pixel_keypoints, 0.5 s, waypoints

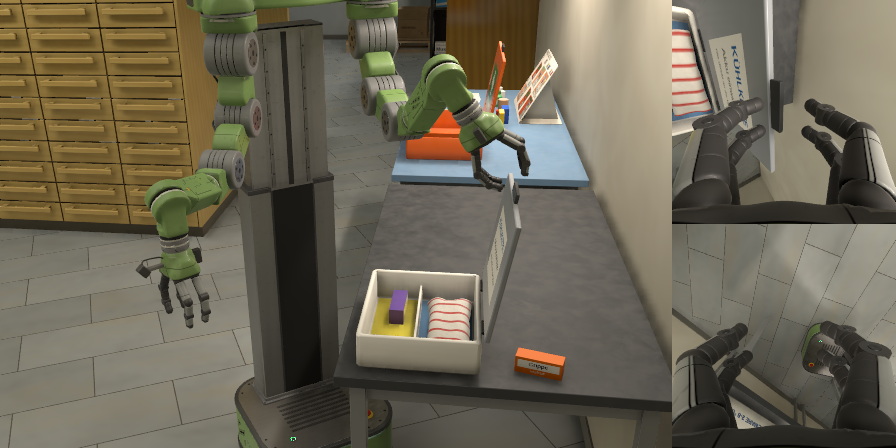R -325 191 1585, 8 94 33, -61 -22 76, 80, tips 18 -48 146, 18 48 146, -18 48 146, -18 -48 146. L 369 -104 1545, 59 77 24, 79 -49 -36, 44, tips 18 30 146, 18 -30 146, -18 -30 147, -18 30 147. Base. Camera 939, -3 -92 -40

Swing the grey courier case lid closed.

R342554500361639501342620498t500500500i500500500m500500500r500499500 L644392513684450514663467511t500494500i500507500m500509500r500492500 B500500500
